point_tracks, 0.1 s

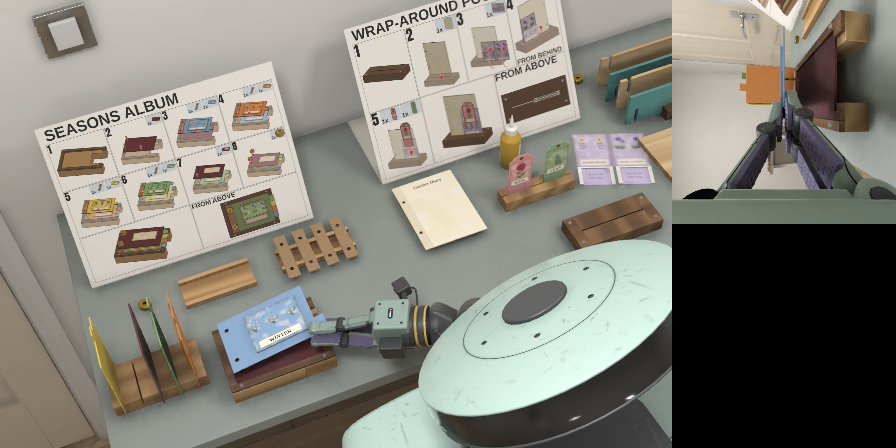R -23 167 1503, -96 7 26, 25 58 78, 1. Base. Camera 1337, -9 -65 -76
0: (394.8, 326.2, 1.472)
1: (318.4, 325.6, 1.495)
2: (322.0, 332.3, 1.512)
base: (0.000, 0.000, 0.000)

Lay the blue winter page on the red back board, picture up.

0: (395.3, 329.7, 1.479)
1: (319.4, 329.4, 1.503)
2: (322.7, 335.6, 1.518)
